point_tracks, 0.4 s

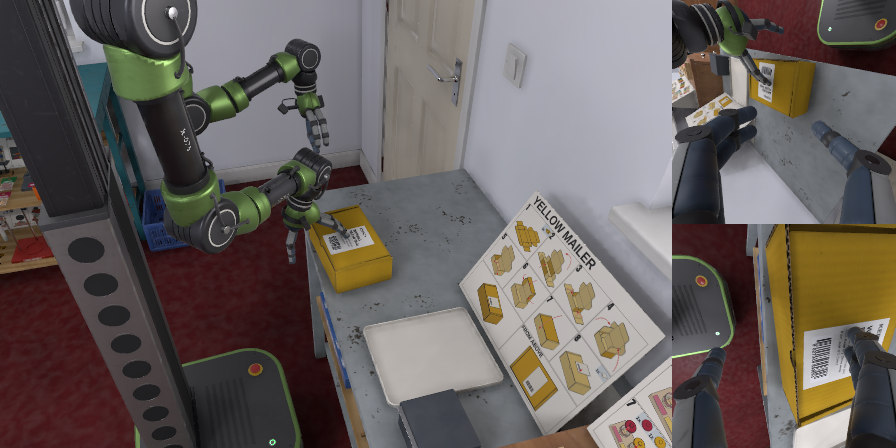R -46 53 1379, 33 66 68, 88 -47 3, 126, tips 0 -75 145, 12 75 146, -12 75 146. L -46 -212 1457, 25 97 -8, -21 13 97, 60, tips 0 40 146, 12 -38 147, -12 -38 146. Base. Camera 977, -3 -77 -63
0: (299.3, 212.3, 1.297)
1: (291.3, 257.5, 1.377)
2: (342.2, 230.6, 1.381)
3: (0.000, -0.075, 0.145)
4: (0.012, 0.075, 0.146)
5: (-0.012, 0.075, 0.146)
10: (306.9, 101.7, 1.466)
11: (315.2, 148.1, 1.496)
12: (320.4, 140.0, 1.418)
13: (0.000, 0.040, 0.146)
14: (0.012, -0.038, 0.147)
15: (-0.012, -0.038, 0.146)
base: (0.000, 0.000, 0.000)

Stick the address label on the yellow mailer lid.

0: (304.8, 224.6, 1.276)
1: (295.7, 269.8, 1.355)
2: (347.6, 242.9, 1.360)
3: (0.000, -0.074, 0.146)
4: (0.012, 0.074, 0.147)
5: (-0.012, 0.074, 0.147)
10: (306.7, 101.6, 1.466)
11: (315.0, 148.0, 1.496)
12: (320.3, 139.9, 1.417)
